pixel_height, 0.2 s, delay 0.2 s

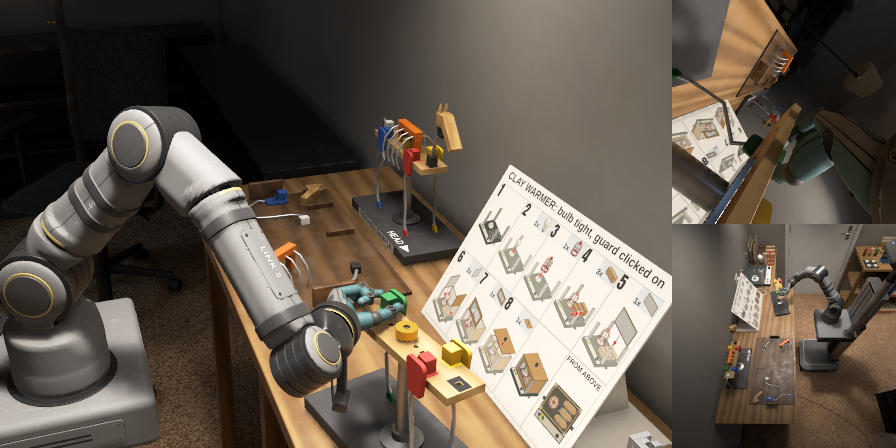R 66 557 905, 84 14 53, -53 -1 85, 18, tips 13 19 104, 13 60 105, 5 38 58. Base. Camera 761, 0 44 90, 100 0 0

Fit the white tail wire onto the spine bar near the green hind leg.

R376297213500500499501t500500500m500500503 B500500500
